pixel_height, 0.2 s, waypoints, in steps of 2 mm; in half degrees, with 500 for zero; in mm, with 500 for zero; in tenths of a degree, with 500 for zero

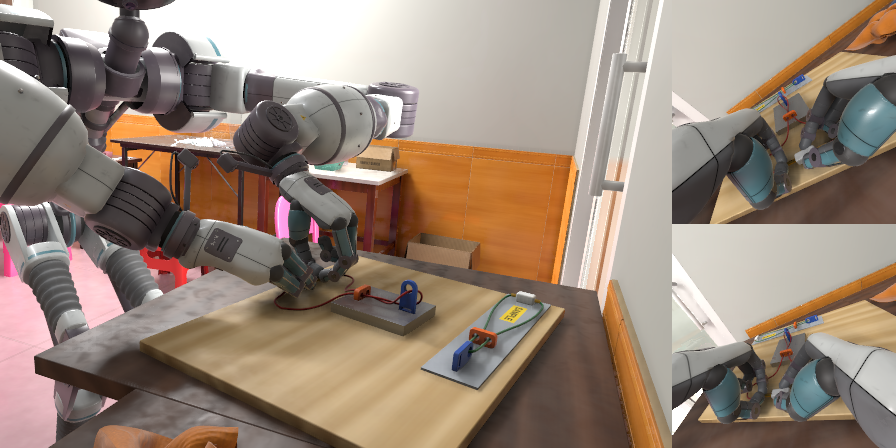R -38 268 744, 54 57 62, 75 0 -66, 0, tips 23 45 153, 24 72 155, 9 57 78. L -1 282 790, 8 100 -5, -86 10 49, 0, tips 24 -50 134, 28 -64 136, 8 -54 88. Base. Camera 1078, 1 24 97, 100 -6 0

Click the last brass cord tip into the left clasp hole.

R298280404499499500501t503539481i508462480m500500500 L318281398500500500500t502484490i503516490m500500495 B500500500
